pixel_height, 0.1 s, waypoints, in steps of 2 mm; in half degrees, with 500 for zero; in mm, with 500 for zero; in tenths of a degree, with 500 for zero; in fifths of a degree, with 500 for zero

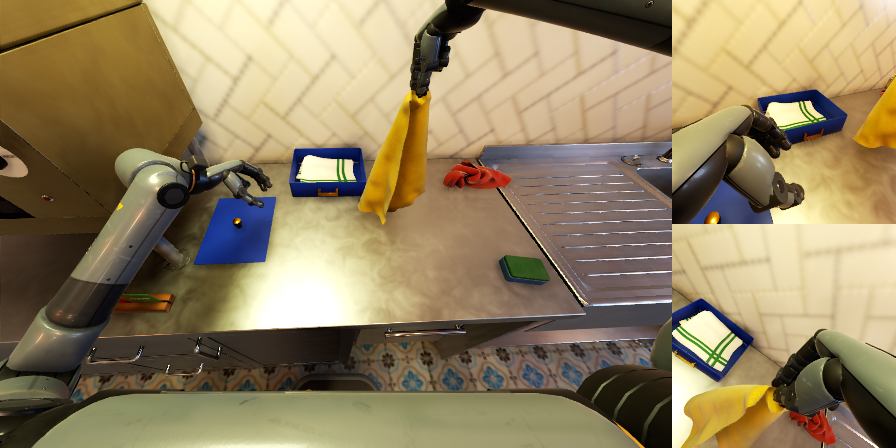R 169 183 495, 1 100 -8, -3 8 100, 0, tips 17 43 123, 24 55 126, 6 46 122, -14 43 56. L -185 389 406, 61 79 -2, -4 0 -100, 45, tips 17 -17 124, 26 -78 125, 6 -78 124, -13 -40 67. Base. Head 0 52. Camera 1466, 0 78 62, 100 0 0

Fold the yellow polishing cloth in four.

R408067664497495500500t505528486i498480492m500491494r500500500 L259194539499496490499t500500500i500500500m500501500r500500499 B500500500 E501500
